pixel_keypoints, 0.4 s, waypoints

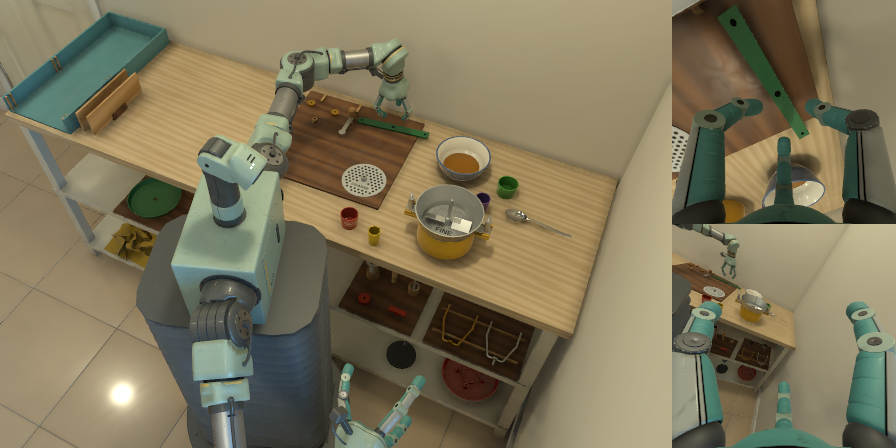R 93 291 1076, 48 -62 62, 88 39 -28, 142, tips 0 -82 147, 71 41 147, -71 41 147. L 189 -358 1979, 12 52 84, 30 -83 47, 56, tips 0 36 147, 31 -18 147, -31 -18 146. Base. Camera 1421, -2 -62 -78

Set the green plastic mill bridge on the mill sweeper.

R521838500511718500596783500 L557311533559341531552366525t500500500i500500500m500500500 B500500500
